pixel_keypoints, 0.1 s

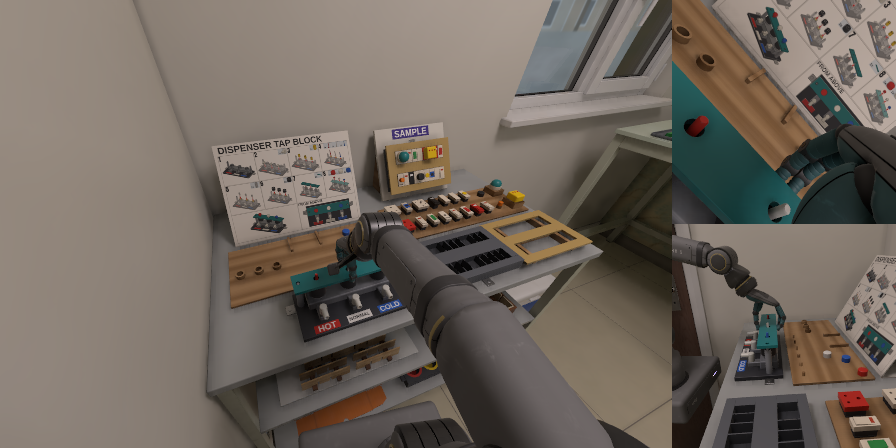R 25 103 589, 3 78 62, -34 -58 74, 45, tips 13 8 105, 18 65 105, 3 65 106. Camera 537, 0 -79 -62

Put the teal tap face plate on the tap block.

R510508508514578517506556498t499518498i500489498m500493499
